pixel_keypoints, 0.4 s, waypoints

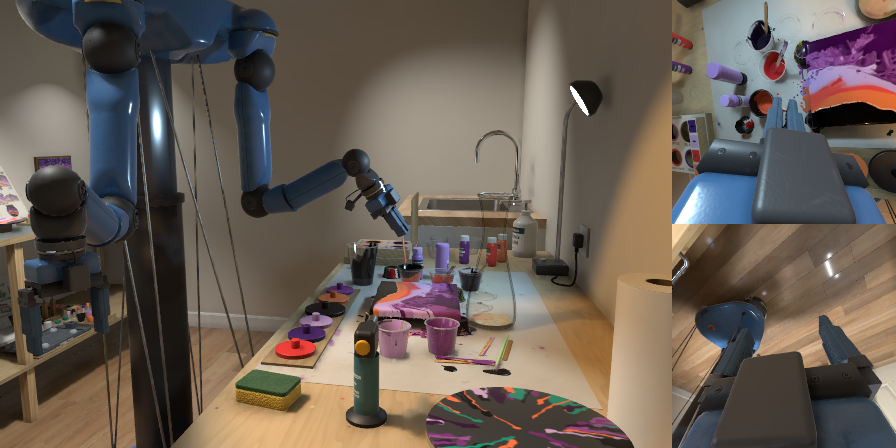R -412 171 827, 1 99 15, -58 13 -80, 94. L 180 16 1463, 57 80 20, -43 50 -76, 9. Base. Camera 426, -1 -99 -15

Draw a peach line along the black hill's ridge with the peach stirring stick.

R228550501269648500197679501 L546457533568511534570506529 B500500500
